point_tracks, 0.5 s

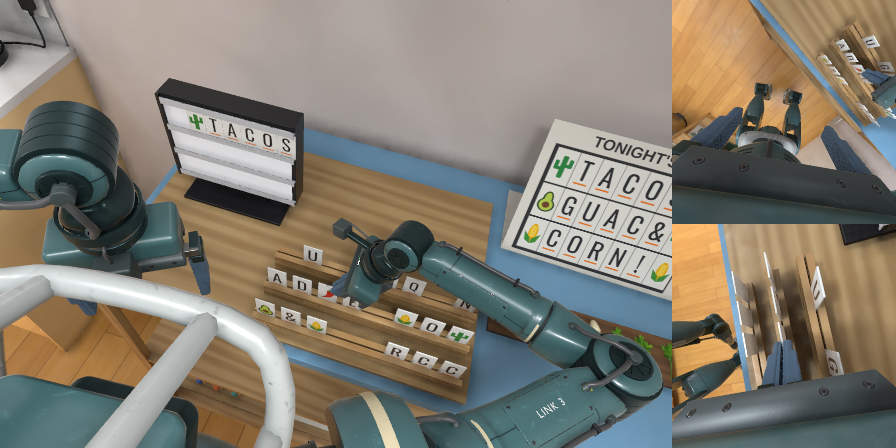R 6 118 825, -49 41 77, 30 -75 59, 1. L -208 75 495, -6 60 80, 97 -15 19, 110. Base. Camera 832, 7 -60 -80
0: (374.6, 265.2, 0.733)
1: (336.3, 292.0, 0.819)
2: (339.7, 282.4, 0.832)
10: (109.9, 226.3, 0.399)
11: (206.8, 280.7, 0.507)
12: (83.0, 302.1, 0.482)
base: (0.000, 0.000, 0.000)

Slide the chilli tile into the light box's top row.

0: (383.4, 217.4, 0.694)
1: (342.3, 250.5, 0.781)
2: (345.7, 241.5, 0.793)
10: (109.8, 226.4, 0.399)
11: (206.8, 280.7, 0.507)
12: (82.9, 302.2, 0.482)
